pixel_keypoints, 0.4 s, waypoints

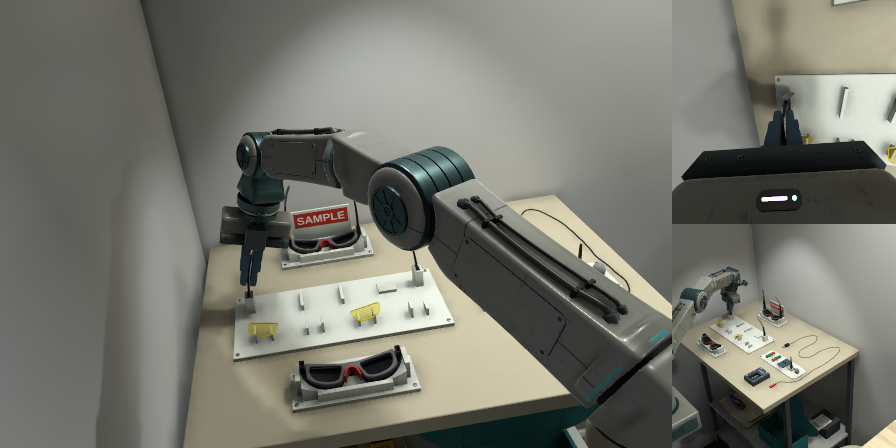R -149 91 1031, -17 89 43, 97 9 21, 5. Camera 621, -11 -88 -46

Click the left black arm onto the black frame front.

R421482498406575498418577497
